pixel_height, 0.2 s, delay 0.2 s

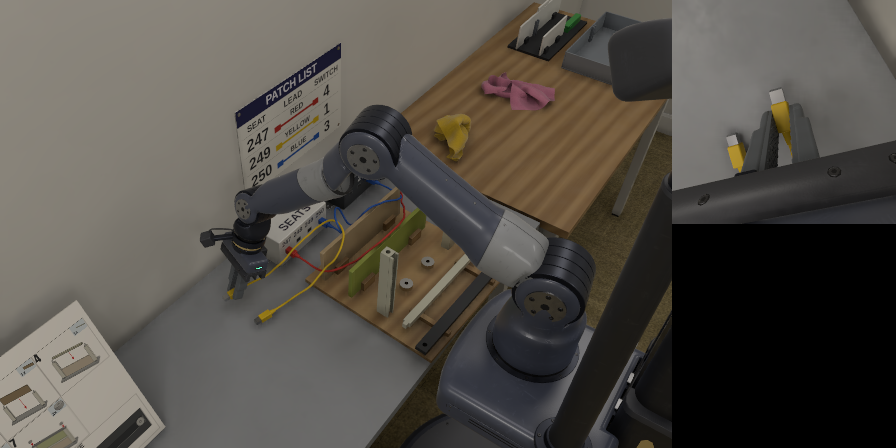R -215 1088 907, -27 95 -18, -56 0 83, 14. Base. Camera 1135, 0 70 71, 100 0 0

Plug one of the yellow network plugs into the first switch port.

R248251137500505499486 B500500500
